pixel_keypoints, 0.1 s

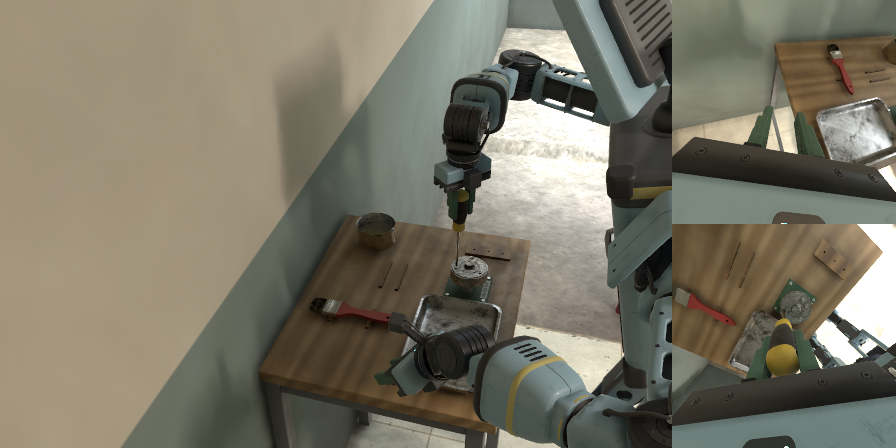R 266 -29 1440, 6 82 57, 89 -30 34, 29. L 92 252 1153, -46 32 83, 69 -46 56, 31. Base. Camera 1053, -7 -82 -57

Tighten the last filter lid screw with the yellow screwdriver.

R626404501621480502626473500 L592702500 B500500500
